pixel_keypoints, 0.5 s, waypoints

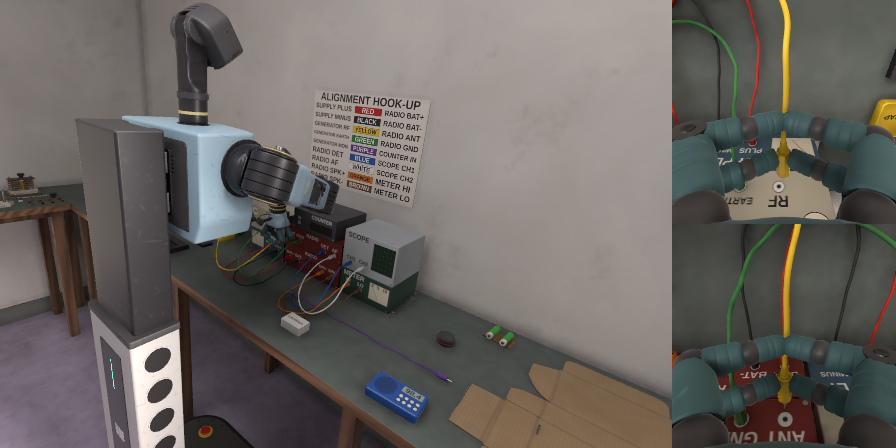R -214 80 1307, -8 93 35, -77 -28 57, 0, tips 19 -5 107, 19 6 107, -19 11 107, -19 -10 107. L -366 11 1378, -7 93 36, -77 -28 57, 0, tips 19 5 107, 19 -6 107, -19 -11 108, -19 10 108. Base. Camera 1403, 10 -94 -32

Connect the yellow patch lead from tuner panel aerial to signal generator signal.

R443483504444531504440528504t500509493i500486488m500486489r500514489 L403458499402502500405504500t500490492i500514488m500515488r500485488 B500500500
